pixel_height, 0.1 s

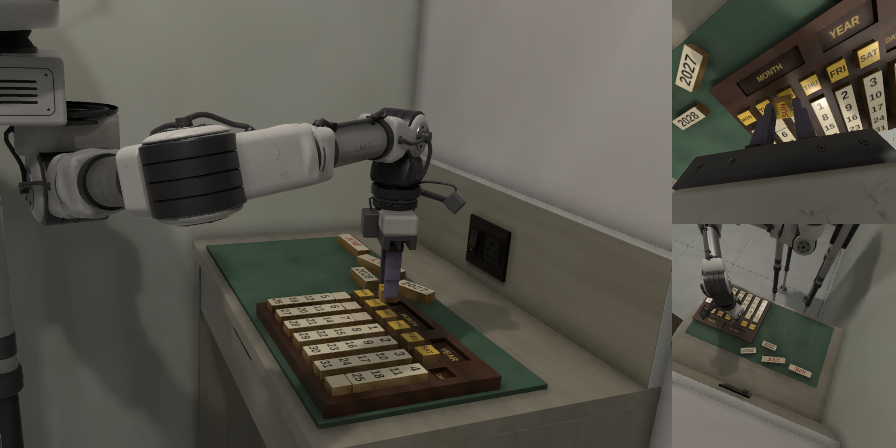R 96 355 918, 1 100 0, 9 0 -100, 24. Camera 437, 1 28 96, 100 -5 0

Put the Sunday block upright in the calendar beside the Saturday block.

R406300082500551500491
